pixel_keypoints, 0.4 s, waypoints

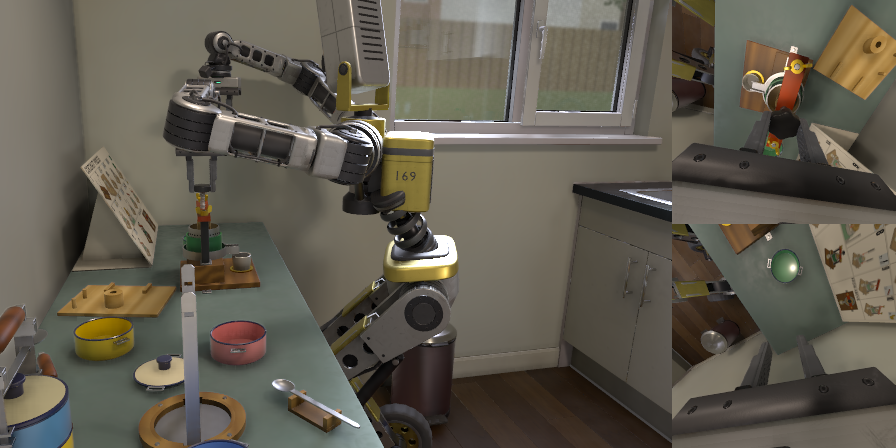R -323 -285 1573, -3 97 25, -100 -3 1, 36. L -307 -86 1293, -3 97 25, -96 4 -28, 36. Base. Camera 465, 3 -97 -25

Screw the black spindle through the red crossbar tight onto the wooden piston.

R383280500 L365364499350443498382443501 B500500500
